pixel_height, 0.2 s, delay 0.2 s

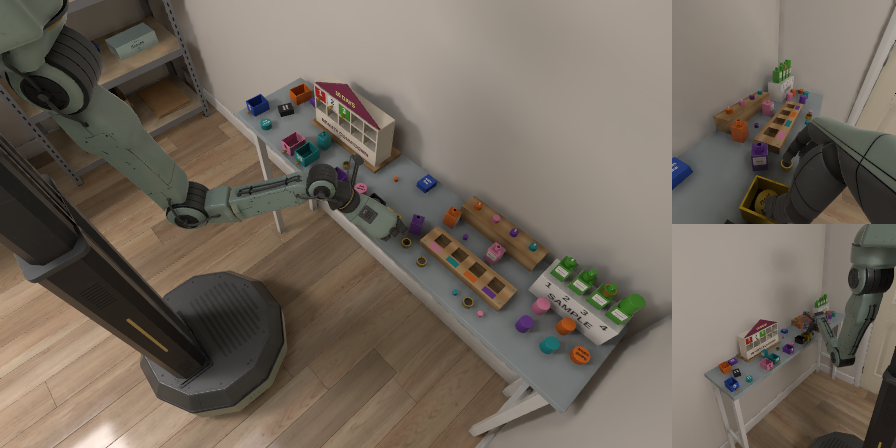R 134 945 628, 36 86 36, 71 0 -71, 38, tips 20 17 149, 20 95 150, 8 53 84, -13 51 74. Base. Camera 1008, -2 83 55, 100 2 0

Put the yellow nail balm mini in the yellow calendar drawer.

R393228064502500498501t500500500i500500500m500499506r500498505 B500500500
